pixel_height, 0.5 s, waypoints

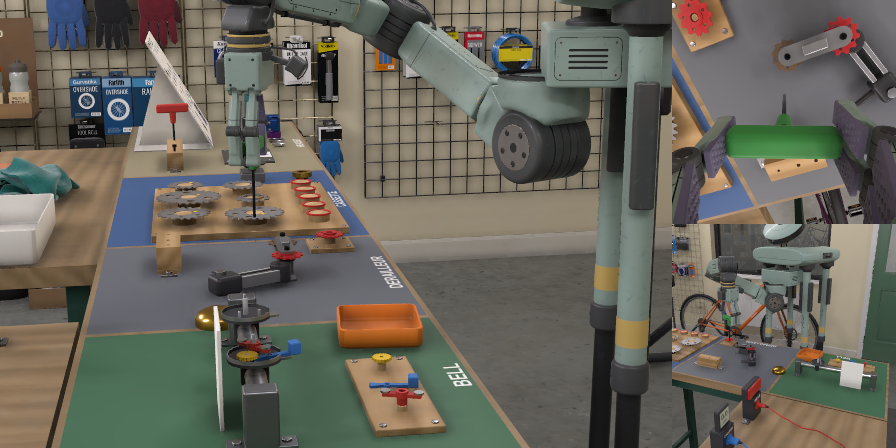R -128 276 1642, 0 100 2, -20 2 -98, 73. Base. Camera 452, 0 23 97, 100 1 0

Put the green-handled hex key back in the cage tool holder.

R201149176503628506490 B500500500
